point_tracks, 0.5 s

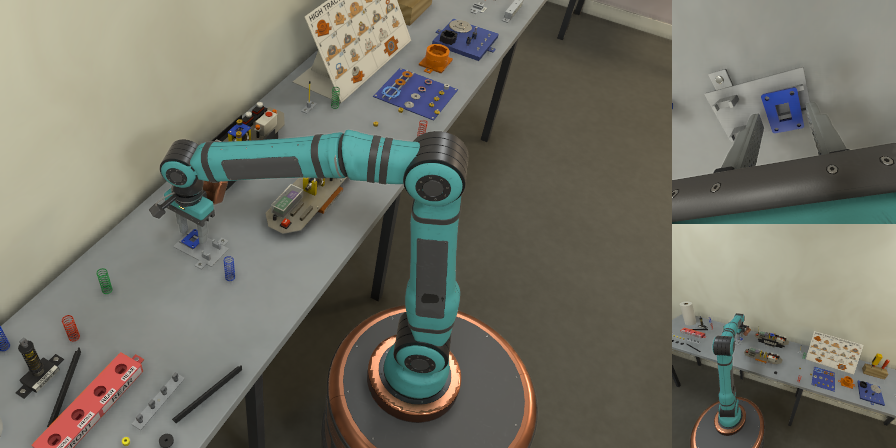R -346 21 1646, -6 69 73, -85 -42 33, 49. Camera 2125, 6 -68 -73
0: (187.3, 196.5, 1.558)
1: (203.5, 237.9, 1.634)
2: (181.2, 225.8, 1.657)

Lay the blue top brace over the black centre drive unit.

0: (188.0, 200.2, 1.566)
1: (204.1, 241.2, 1.642)
2: (182.0, 229.1, 1.665)
